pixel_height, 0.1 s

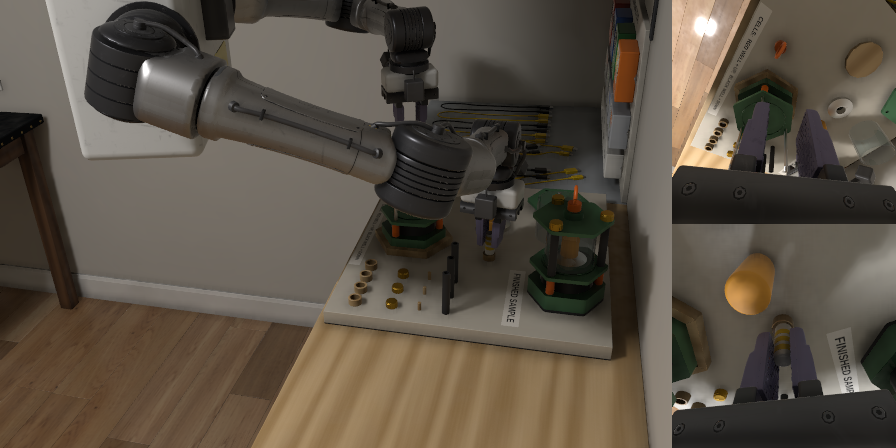R 228 656 1120, 0 100 -1, 89 0 -45, 14. L 108 513 1303, 1 100 -1, 99 0 14, 28. Base. Camera 728, -3 48 88, 100 6 0

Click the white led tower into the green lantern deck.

R489235072500500500486 L408116206500506500500 B500500500
